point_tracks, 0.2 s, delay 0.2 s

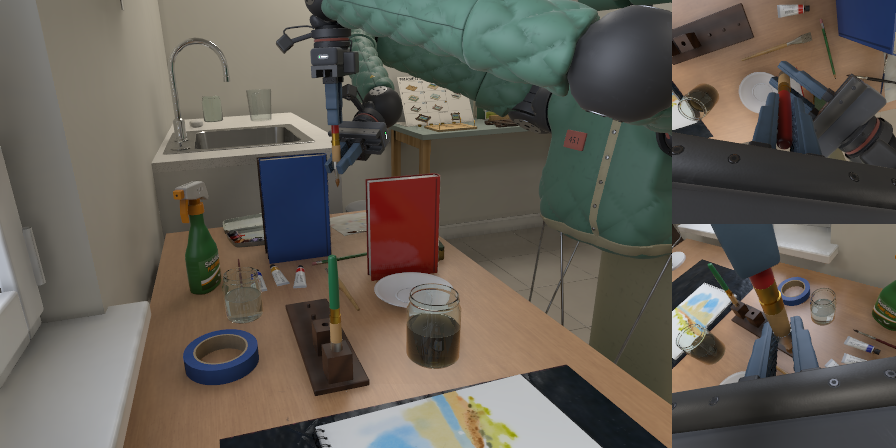R 1 -110 918, -47 67 -58, -84 -14 53, 16. L -2 -196 890, 4 95 32, 26 -32 91, 13. Base. Camera 439, -4 -95 -32
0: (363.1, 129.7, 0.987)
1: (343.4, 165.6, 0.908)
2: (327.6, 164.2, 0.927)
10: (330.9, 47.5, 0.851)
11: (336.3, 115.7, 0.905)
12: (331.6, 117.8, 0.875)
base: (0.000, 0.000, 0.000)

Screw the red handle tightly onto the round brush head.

0: (363.5, 129.6, 0.987)
1: (340.2, 165.1, 0.912)
2: (331.3, 164.2, 0.923)
10: (330.9, 47.0, 0.852)
11: (336.4, 115.6, 0.899)
12: (331.5, 116.9, 0.882)
